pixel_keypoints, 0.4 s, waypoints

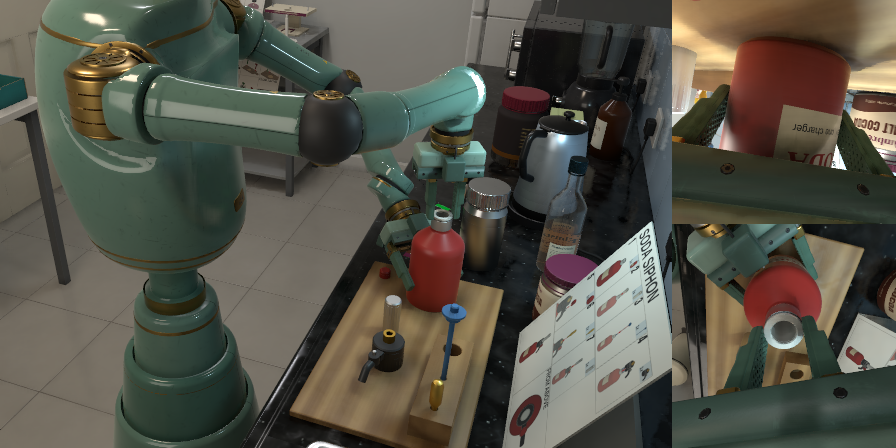R 184 -22 1134, -2 87 50, 100 -4 9, 34. L 179 98 1207, 34 83 -45, 91 -18 37, 92. Base. Camera 740, 4 -87 -50

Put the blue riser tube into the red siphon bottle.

R612382500587480499624477500 L570496500618568498571585501 B500500500
